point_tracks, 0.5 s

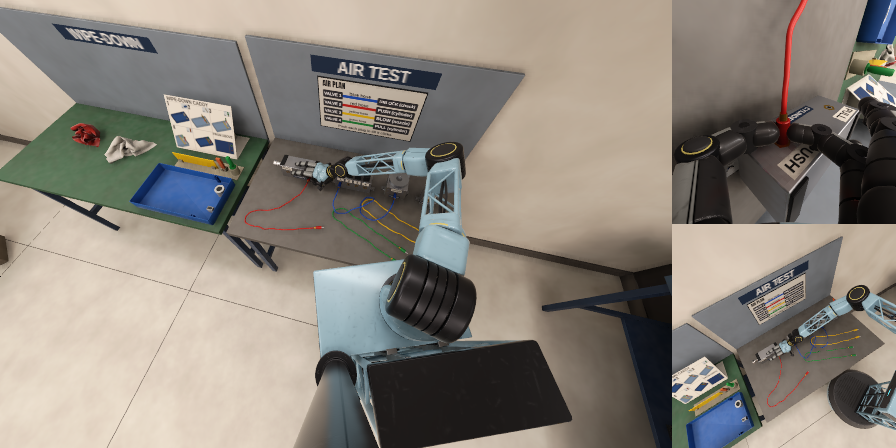R -152 -252 1302, -70 6 71, -65 -48 -59, 7, tips 0 -17 157, 30 94 176, 0 13 160, -30 95 176. Camera 1093, 0 -45 -89
0: (321.8, 173.4, 1.216)
1: (309.5, 179.3, 1.310)
2: (306.0, 176.5, 1.294)
3: (0.000, -0.017, 0.157)
4: (0.030, 0.094, 0.176)
5: (0.000, 0.013, 0.160)
6: (-0.030, 0.095, 0.176)

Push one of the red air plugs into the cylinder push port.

0: (322.1, 173.2, 1.217)
1: (309.3, 178.8, 1.309)
2: (306.7, 176.6, 1.297)
3: (0.000, -0.004, 0.148)
5: (0.000, -0.011, 0.143)
6: (-0.030, 0.094, 0.177)
